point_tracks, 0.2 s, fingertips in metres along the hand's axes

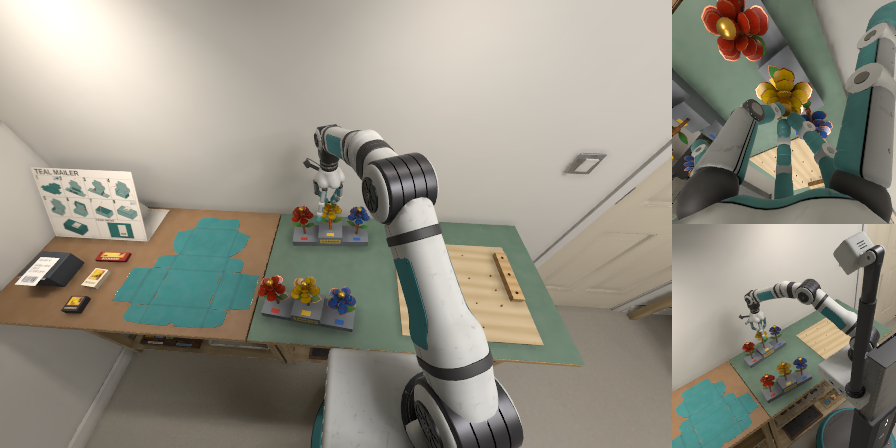R -23 -91 934, -1 65 76, 100 1 0, 9, tips 0 -12 147, 109 -35 133, 7 10 147, -8 10 148, -110 -36 132. Base. Camera 894, 0 -64 -76
0: (328.2, 172.7, 0.842)
1: (324.9, 198.5, 0.934)
2: (332.6, 198.6, 0.934)
3 thumb: (0.000, -0.012, 0.147)
4 index: (0.109, -0.035, 0.133)
5 middle: (0.007, 0.010, 0.147)
6 ring: (-0.008, 0.010, 0.148)
7 little: (-0.110, -0.036, 0.132)
base: (0.000, 0.000, 0.000)

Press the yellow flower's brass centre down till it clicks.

0: (328.4, 172.7, 0.842)
1: (326.1, 198.5, 0.934)
2: (331.5, 198.5, 0.934)
3 thumb: (0.000, -0.010, 0.147)
4 index: (0.113, -0.037, 0.129)
5 middle: (0.006, 0.008, 0.146)
6 ring: (-0.006, 0.008, 0.147)
7 little: (-0.112, -0.037, 0.130)
